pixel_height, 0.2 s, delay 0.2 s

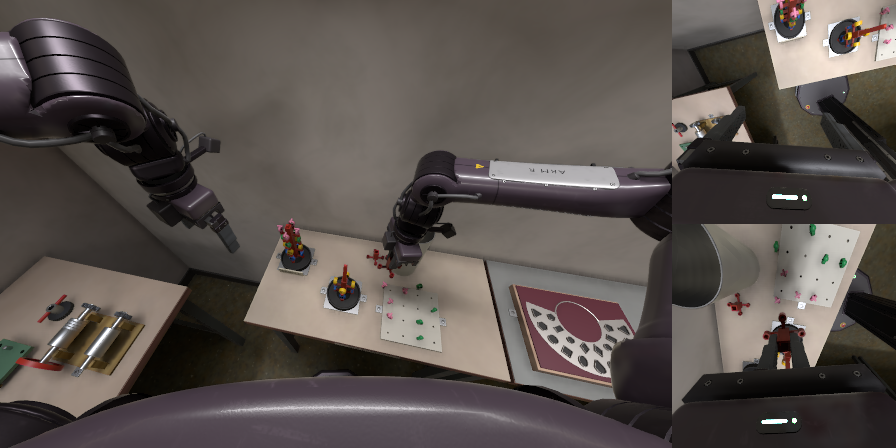R 152 532 296, -6 100 0, 6 0 -100, 17. L -246 354 258, 0 100 0, 87 0 -48, 110. Base. Camera 758, 0 78 62, 100 0 0

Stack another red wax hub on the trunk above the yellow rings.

R359250261500522495498 L209232404500500500500 B500500500
